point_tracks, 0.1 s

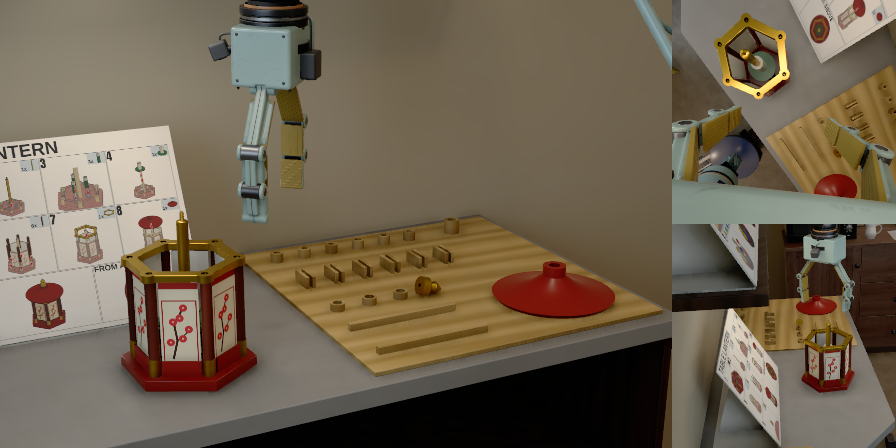R -84 -35 1531, -1 95 31, 25 -30 92, 156. Camera 675, 0 -95 -31
0: (273.4, 111.5, 1.494)
1: (253.7, 216.5, 1.450)
2: (292.0, 180.7, 1.612)

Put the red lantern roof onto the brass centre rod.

0: (316.4, 118.1, 1.521)
1: (292.0, 221.0, 1.482)
2: (339.4, 185.5, 1.637)
